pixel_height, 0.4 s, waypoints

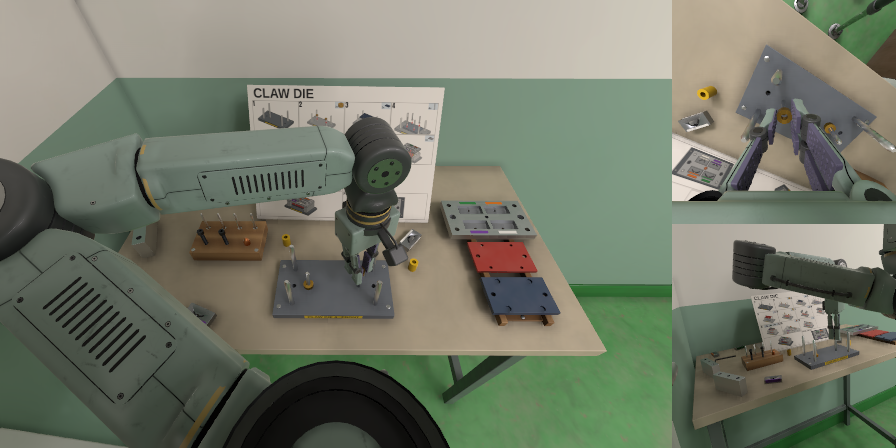R 45 458 293, -1 100 0, -87 0 -50, 18. Base. Head 0 49. Camera 544, 0 76 66, 100 0 0

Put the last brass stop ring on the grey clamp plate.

R359272066500500500494 B499500500
